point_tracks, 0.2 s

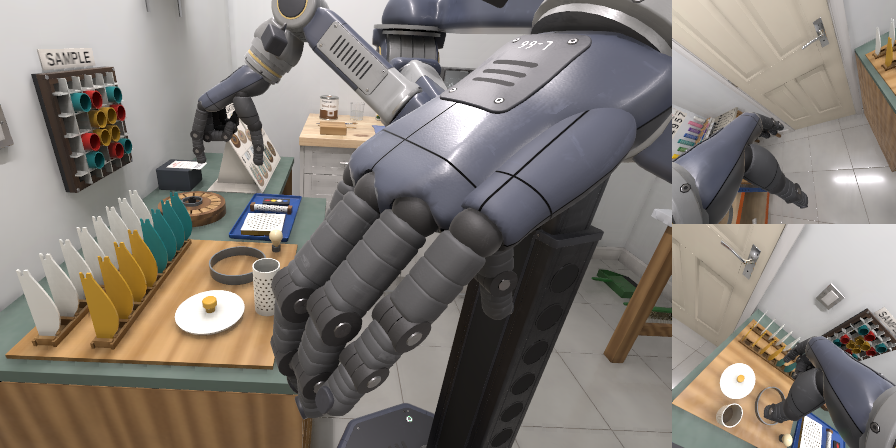R -170 -108 584, -5 90 44, -100 -3 -5, 50, tips 15 2 125, 16 90 126, 6 44 74, -10 40 66, -21 39 60. L 38 50 190, -6 89 44, 93 -11 34, 96, tips 15 12 123, 21 -106 124, 4 -106 125, -13 -107 122, -28 -104 102. Base. Camera 485, 5 -89 -44
0: (221.3, 73.8, 0.531)
1: (250.3, 155.8, 0.586)
2: (205.4, 154.0, 0.582)
3: (0.015, 0.002, 0.125)
4: (0.016, 0.090, 0.126)
5: (0.006, 0.044, 0.074)
6: (-0.010, 0.040, 0.066)
7: (-0.021, 0.039, 0.060)
10: (454.3, 68.6, 0.137)
11: (495.6, 299.1, 0.210)
12: (299.3, 344.3, 0.170)
13: (0.015, 0.012, 0.123)
14: (0.021, -0.106, 0.124)
15: (0.004, -0.106, 0.125)
16: (-0.013, -0.107, 0.122)
17: (-0.028, -0.104, 0.102)
base: (0.000, 0.000, 0.000)

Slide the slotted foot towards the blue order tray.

0: (222.7, 93.3, 0.580)
1: (247.3, 168.1, 0.630)
2: (210.5, 164.9, 0.636)
3: (0.015, 0.003, 0.125)
4: (0.016, 0.089, 0.126)
6: (-0.010, 0.041, 0.066)
7: (-0.021, 0.039, 0.059)
10: (467.8, 71.6, 0.137)
11: (505.7, 300.1, 0.210)
12: (311.8, 346.7, 0.171)
